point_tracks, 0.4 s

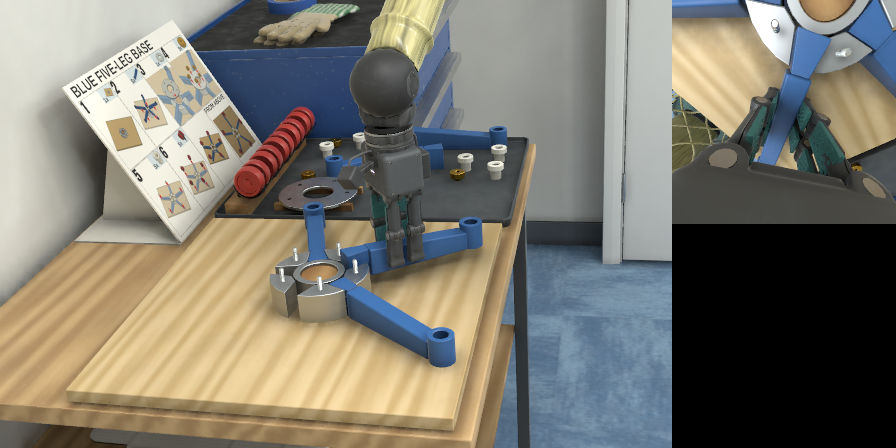R 86 30 1333, 11 90 41, -37 -35 86, 25. Base. Camera 657, -10 -90 -42
0: (390.7, 163.1, 1.283)
1: (405.4, 250.8, 1.314)
2: (391.4, 238.8, 1.352)
base: (0.000, 0.000, 0.000)

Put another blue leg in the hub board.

0: (391.6, 170.4, 1.288)
1: (402.4, 254.1, 1.329)
2: (396.1, 248.6, 1.346)
